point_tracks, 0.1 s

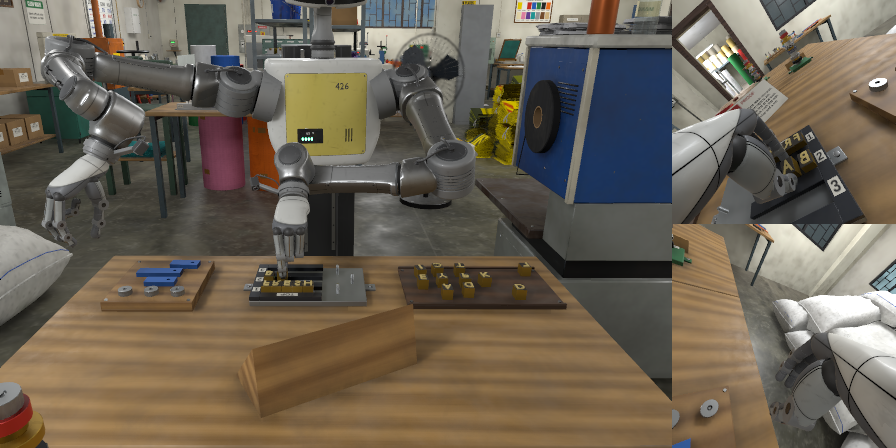R -477 20 955, 0 94 34, -69 25 -68, 29, tips 15 28 134, 25 73 135, 7 73 135, -11 44 72. L -106 91 1028, -3 98 18, -6 -18 98, 9, tips 16 -33 134, 17 -68 135, 7 -49 68, -11 -46 60. Base. Camera 478, 0 -94 -34
0: (70.2, 171.6, 0.914)
1: (94.8, 230.4, 0.972)
2: (68.0, 237.1, 0.938)
3: (0.015, 0.028, 0.134)
4: (0.025, 0.073, 0.135)
5: (0.007, 0.073, 0.135)
6: (-0.011, 0.044, 0.072)
10: (283.3, 209.4, 1.006)
11: (282.8, 266.0, 1.042)
12: (282.2, 269.8, 1.014)
13: (0.016, -0.033, 0.134)
14: (0.017, -0.068, 0.135)
15: (0.007, -0.049, 0.068)
16: (-0.011, -0.046, 0.060)
base: (0.000, 0.000, 0.000)

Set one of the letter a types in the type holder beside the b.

0: (70.4, 171.5, 0.914)
1: (94.9, 230.3, 0.971)
2: (68.2, 237.0, 0.938)
3: (0.014, 0.028, 0.134)
4: (0.026, 0.073, 0.135)
10: (282.1, 211.7, 0.997)
11: (282.0, 267.6, 1.037)
12: (281.6, 271.0, 1.017)
13: (0.017, -0.046, 0.130)
14: (0.019, -0.055, 0.132)
15: (0.007, -0.048, 0.068)
